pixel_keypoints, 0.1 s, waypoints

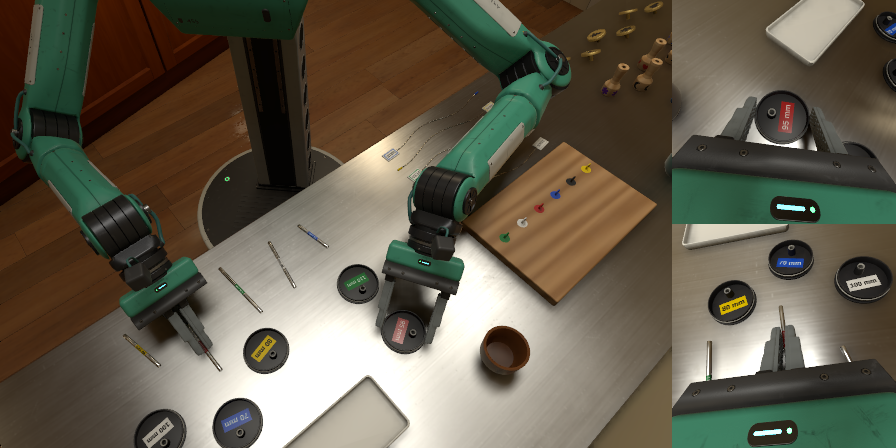R -203 178 697, 50 84 22, -75 54 -38, 5. L 105 155 708, -25 96 14, -94 -28 18, 66. Camera 696, 0 -55 -83

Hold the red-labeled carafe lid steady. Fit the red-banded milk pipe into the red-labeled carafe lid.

R318580500371670499360683501 L591539500544639498592663501
